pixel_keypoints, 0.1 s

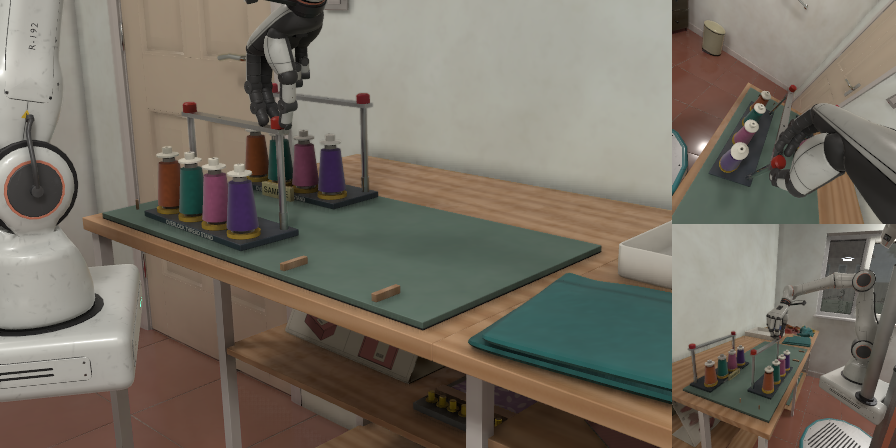R -98 -182 1507, 5 96 28, -52 -21 83, 33, tips 22 39 177, 34 94 178, 9 94 178, -14 57 94, -30 56 85. Base. Camera 466, -3 -96 -28

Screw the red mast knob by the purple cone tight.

R437228501455338505427336497t500500500i500501500m500501500r500500500l500500499 B500500500
